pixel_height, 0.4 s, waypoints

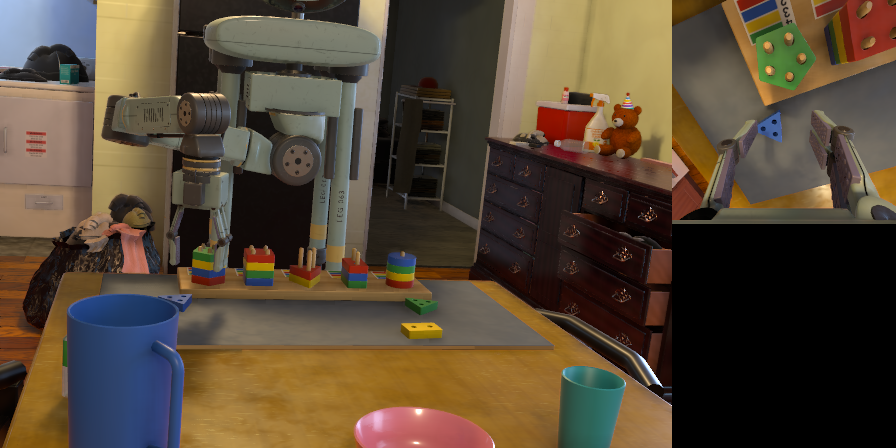R -208 361 1385, 1 100 1, 99 -1 -13, 67. Base. Camera 451, 2 20 98, 100 -8 0

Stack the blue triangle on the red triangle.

R172281049499494501500 B500500500
